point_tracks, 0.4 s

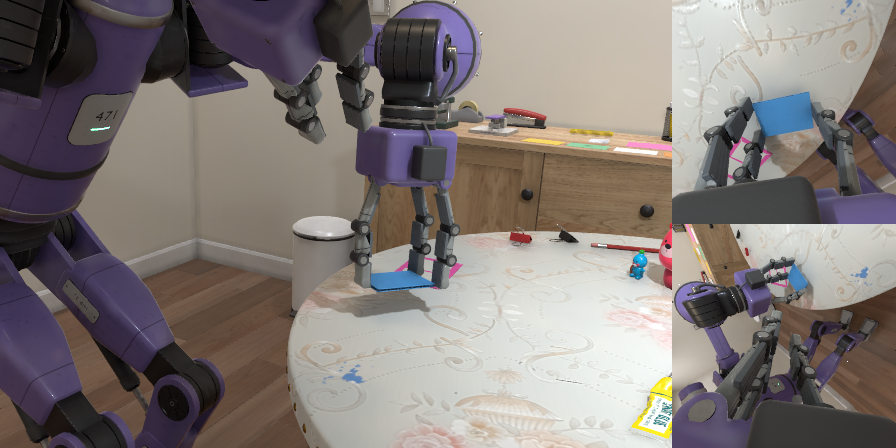R -14 -96 550, 16 40 90, -58 77 -24, 18. L 71 52 770, -5 98 21, -91 4 -42, 75. Camera 1061, 3 -96 -27
0: (286.2, 9.5, 0.442)
1: (332.2, 92.6, 0.554)
2: (305.2, 126.1, 0.545)
10: (403.2, 165.9, 0.745)
11: (359.5, 270.3, 0.750)
12: (429.7, 264.8, 0.790)

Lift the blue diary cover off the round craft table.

0: (315.8, 11.2, 0.473)
1: (353.7, 89.6, 0.585)
2: (328.6, 121.3, 0.576)
10: (417.5, 126.7, 0.761)
11: (366.2, 222.9, 0.748)
12: (434.9, 234.1, 0.774)
